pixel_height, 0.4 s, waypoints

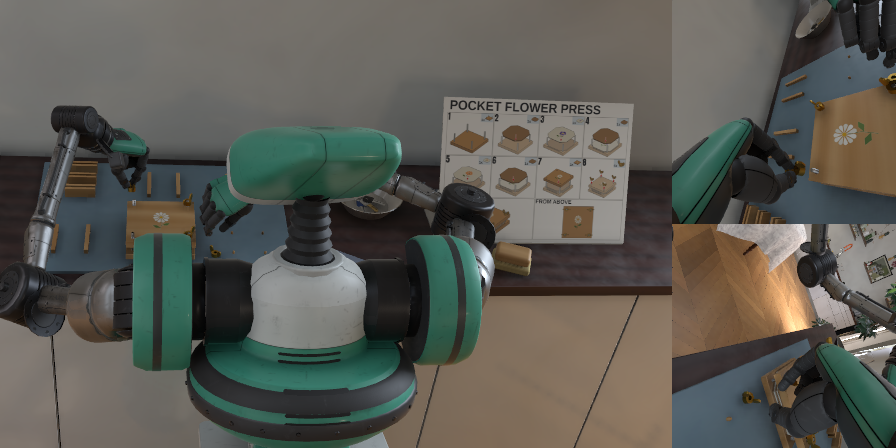R -89 1112 1436, -32 92 22, -75 -10 -65, 8, tips 15 30 124, 15 63 125, 7 44 74, -10 40 66, -22 38 59. L -271 1083 1522, -5 98 17, -72 8 -69, 0, tips 16 -41 124, 19 -53 125, 6 -45 62, -10 -43 56, -22 -42 51. Base. Camera 1184, 7 60 80, 99 -12 0

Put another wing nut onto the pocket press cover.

R217234061501490499501t500500500i500500500m500500500r500500500l500500500 L128180100t503486495i500515493m500500500r500500500l500500500
